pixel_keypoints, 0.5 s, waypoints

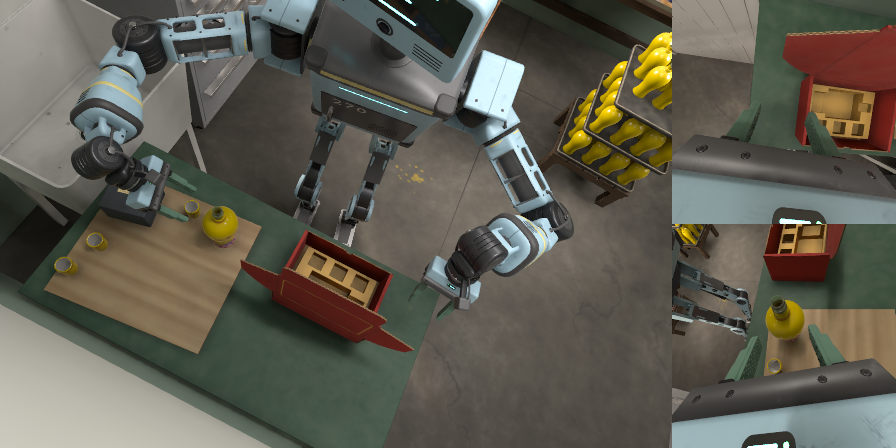R -348 -49 950, 54 38 75, -12 92 -38, 66. L 207 186 929, -37 66 66, -84 -53 6, 62. Base. Camera 1137, 17 -36 -92

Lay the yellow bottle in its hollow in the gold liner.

R288462600344459557336507559 L619575500 B499500500
